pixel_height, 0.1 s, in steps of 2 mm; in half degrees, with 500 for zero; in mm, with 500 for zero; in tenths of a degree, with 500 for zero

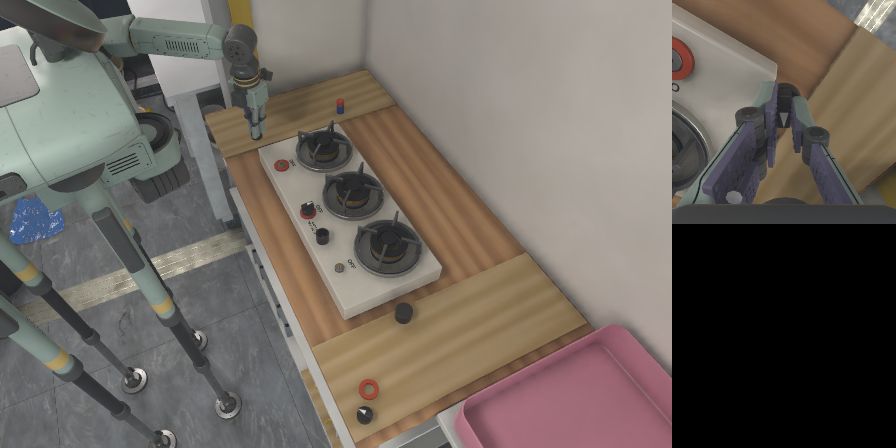R -225 837 981, -1 100 0, -82 -1 57, 10. Base. Camera 1763, -1 79 61, 100 1 0

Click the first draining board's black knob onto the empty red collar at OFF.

R265134468499529500491 B500500500
